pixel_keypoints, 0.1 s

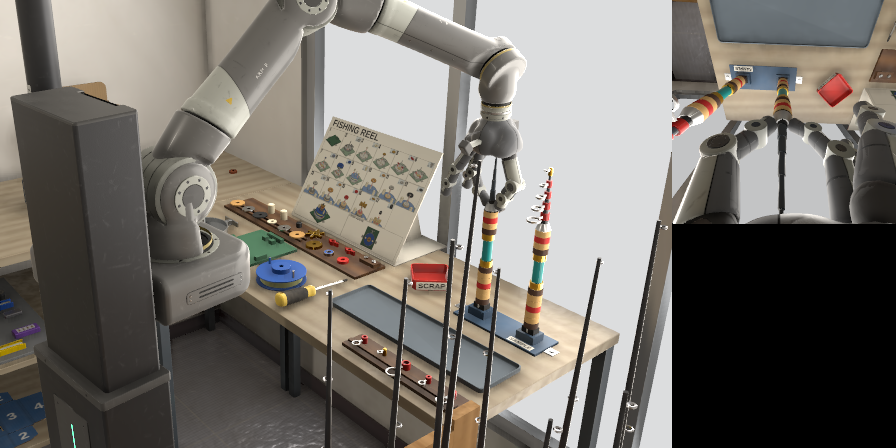R 320 -54 1604, 5 89 45, -63 -32 70, 14, tips 0 -22 176, 30 99 175, 0 15 178, -30 94 176. Base. Camera 856, 1 -92 -39

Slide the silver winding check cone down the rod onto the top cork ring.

R656378500657462503649458497t500505498i500500500m500493497r500500500 B500500500
